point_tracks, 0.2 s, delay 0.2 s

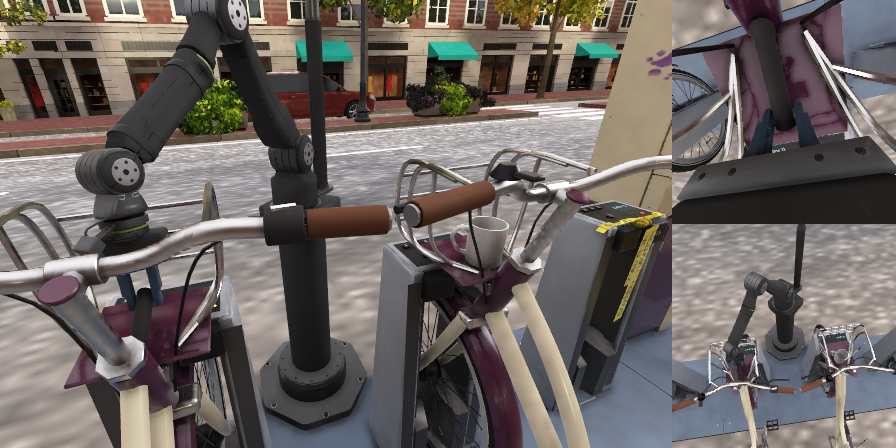R -334 133 561, 8 96 27, -95 16 -28, 29. Camera 431, -3 -91 -40
0: (127.1, 234.0, 0.529)
1: (159.8, 295.8, 0.568)
2: (128.6, 302.1, 0.554)

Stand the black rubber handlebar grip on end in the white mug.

0: (119.7, 210.7, 0.510)
1: (152.0, 278.5, 0.540)
2: (120.7, 284.3, 0.527)
